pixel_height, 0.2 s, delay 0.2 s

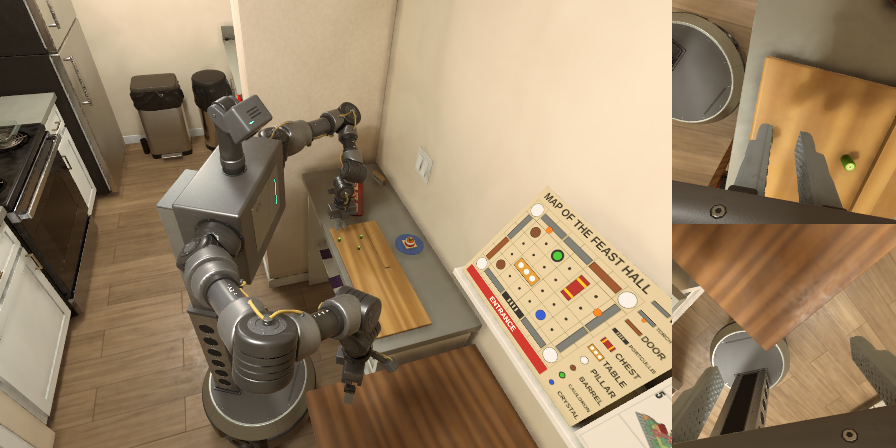R 85 956 448, 0 100 0, -19 0 -98, 110. L 71 1143 1189, 0 100 0, 95 0 31, 21. Base. Camera 1217, 3 69 72, 100 -4 0

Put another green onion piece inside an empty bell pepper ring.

R352375261500500500500 L339231067500503500500 B500500500
